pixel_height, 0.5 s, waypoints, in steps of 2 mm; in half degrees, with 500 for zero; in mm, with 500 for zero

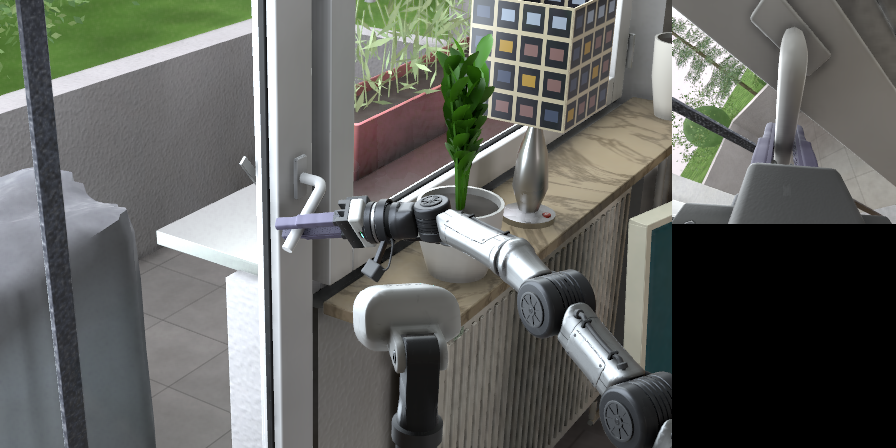R -72 712 1589, -93 21 31, 35 79 51, 18. Camera 1825, 0 41 91, 100 -1 0

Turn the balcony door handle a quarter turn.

R278201582443500540483
